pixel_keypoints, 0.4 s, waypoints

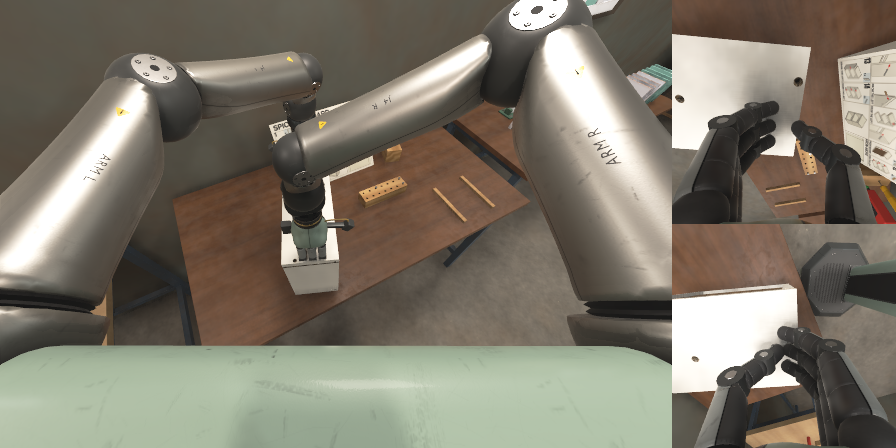R -58 65 620, 0 54 84, 10 84 -53, 0, tips 0 -8 144, 23 2 146, 0 6 147, -23 2 146. L -86 -152 761, -1 54 84, -11 -84 54, 17, tips 0 18 145, 23 -15 146, 0 -17 146, -23 -17 146. Base. Head 0 57. Camera 855, 0 -54 -84

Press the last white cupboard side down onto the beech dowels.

R472503516t500503499i500500500m500497498r500499500 L468383511471424506472433514t500494500i500507500m500506500r500506500 B500500500
